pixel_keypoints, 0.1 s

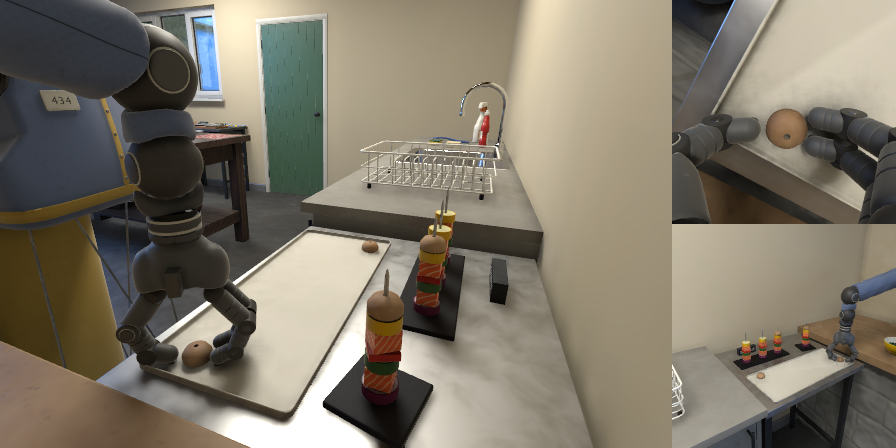R -192 182 477, 0 94 33, 98 -6 18, 42, tips 0 -34 159, 15 31 160, -15 31 160. Camera 340, 1 -94 -34

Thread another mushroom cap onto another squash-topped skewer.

R348580500338700501382692499t500504500i500498500m500496500
